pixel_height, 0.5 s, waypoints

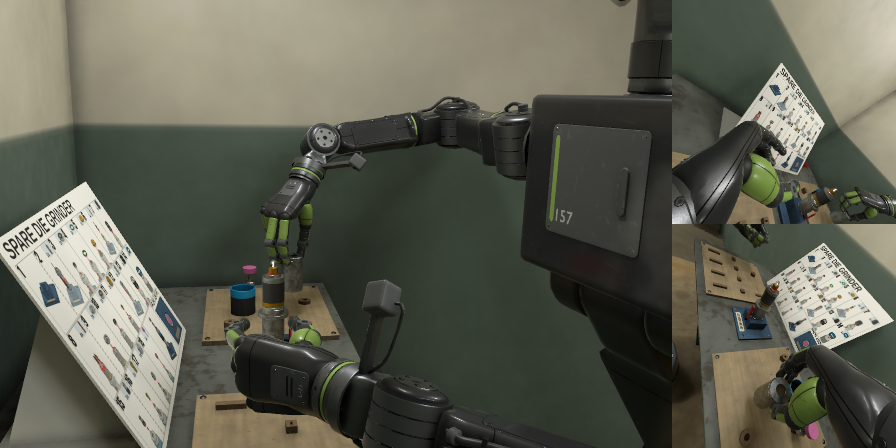R -76 294 1124, 1 100 1, -58 1 -81, 33, tips 15 22 125, 24 69 126, 6 69 125, -10 42 57, -22 42 51. L -68 253 657, -15 0 99, 99 0 15, 25, tips 15 -19 124, 15 -74 125, 7 -43 74, -10 -40 66, -21 -39 59. Base. Camera 415, 0 20 98, 100 -2 0

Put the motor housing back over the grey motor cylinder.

R287206217500500500485t502522494i498488497m500491497r500501500l501499500 L268325162500500500499t500501500i500499500m500500500r500500500l500500500 B500500500
